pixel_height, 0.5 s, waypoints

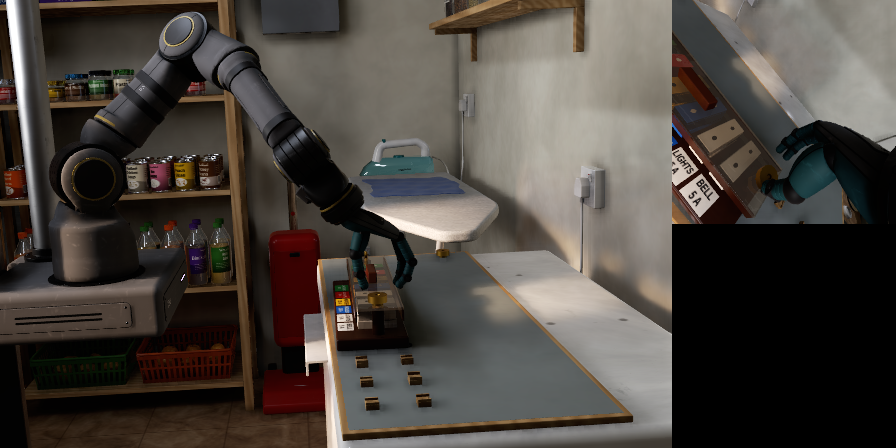R 53 292 1103, 0 100 1, 99 -1 15, 38, tips 13 14 104, 20 64 106, 5 65 105. Base. Camera 399, -1 18 98, 100 4 0

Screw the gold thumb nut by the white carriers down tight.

R380280107500483500502t500498500i500501500m500501500 B500500500
